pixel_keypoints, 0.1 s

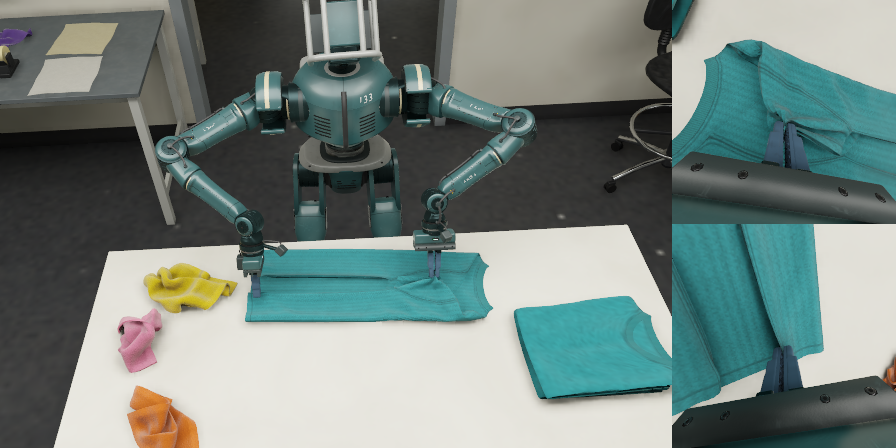R -222 191 1853, 5 93 36, 1 36 -93, 2. L 275 136 1851, 4 95 30, -100 5 0, 5. Base. Camera 2281, -4 -70 -71

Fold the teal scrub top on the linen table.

R416542502421597504420605499 L595508505593568505599567505 B500500500
